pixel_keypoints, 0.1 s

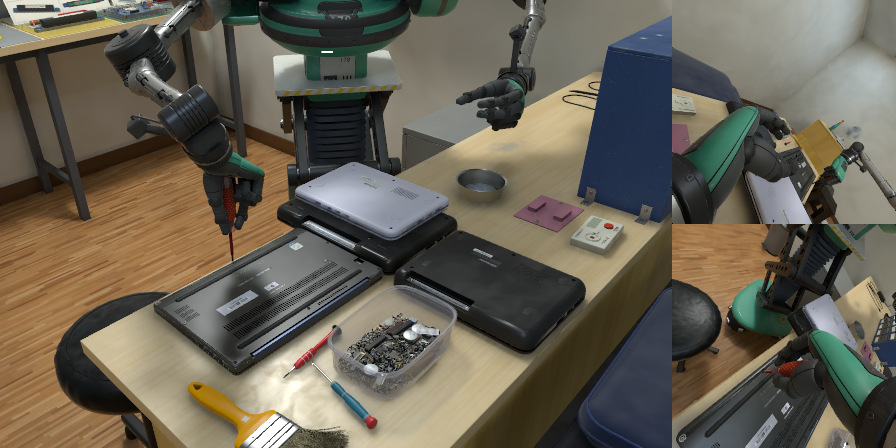R -168 -2 967, 2 93 36, 35 -34 87, 10, tips 16 33 124, 24 58 125, 7 56 125, -10 43 56, -22 42 51. L 248 -215 1084, -89 27 -38, -46 -42 78, 42, tips 15 -18 124, 23 -75 126, 6 -75 125, -10 -40 66, -21 -39 60. Base. Camera 584, -2 -86 -51

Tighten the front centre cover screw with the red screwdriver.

R388388500391499504397493496t502517494i498491497m500497499r500500500l500500500 L687302500624313502648328498t500500500i500500500m500500500r500500500l500500500 B500500500
